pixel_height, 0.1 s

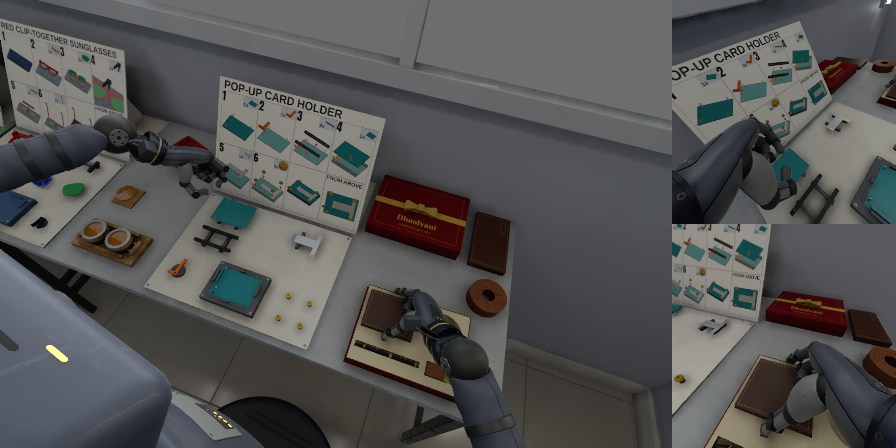R 150 745 287, -52 83 19, 33 -1 94, 65, tips 15 -8 124, 15 101 125, 6 43 69, -10 41 59, -22 40 54. L -259 645 533, 30 90 -30, -72 0 -70, 9, tips 17 -30 107, 17 -64 108, 7 -43 74, -10 -40 66, -22 -39 59. Base. Camera 785, 3 82 57, 100 -4 0

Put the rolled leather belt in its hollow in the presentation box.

R392310048500500500501t500500500i500500500m500500505r500500504l500500502 L213191140500500500499t500499500i500500500m500500500r500500499l500500500 B500500500
